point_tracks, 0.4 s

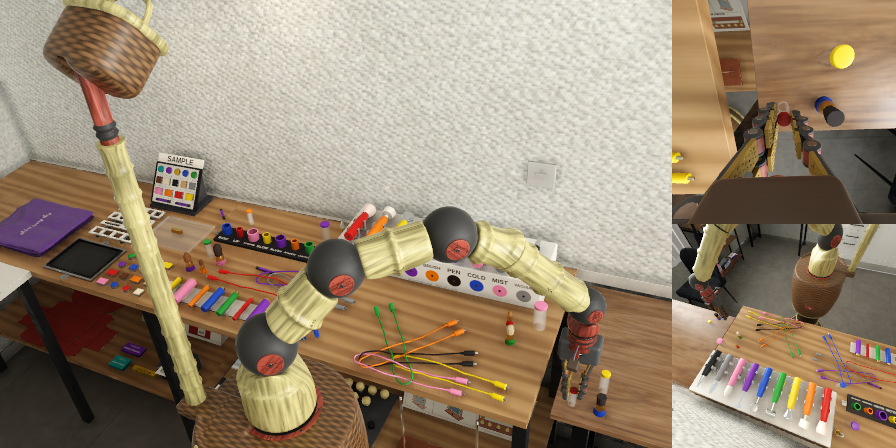R 582 407 1617, 10 82 57, 89 18 -42, 18. Base. Camera 1319, -11 -82 -57
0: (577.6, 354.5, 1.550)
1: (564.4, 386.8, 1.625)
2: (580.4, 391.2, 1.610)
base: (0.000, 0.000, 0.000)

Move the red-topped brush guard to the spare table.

0: (577.0, 355.2, 1.551)
1: (564.6, 387.6, 1.626)
2: (579.2, 391.7, 1.612)
